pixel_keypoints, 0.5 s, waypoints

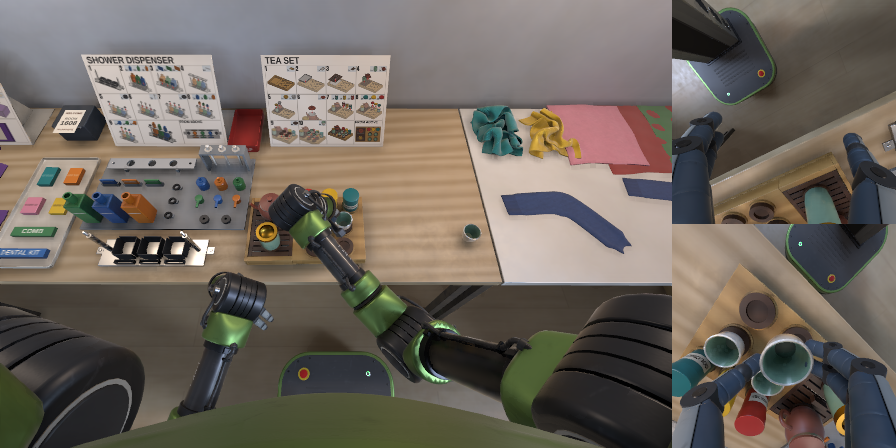R -38 25 852, 1 46 89, -68 65 -33, 42, tips 0 -29 145, 12 30 146, -12 30 147. L -230 201 773, 0 47 88, -82 -51 27, 126, tips 0 75 145, 12 -74 146, -12 -74 146. Base. Head 0 62. Camera 1694, 0 -47 -88

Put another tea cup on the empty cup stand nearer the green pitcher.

R473488520482510514470527520t500523492i500479494m500480494 L393598500t500501500i500500500m500500500 B500500500 E500500
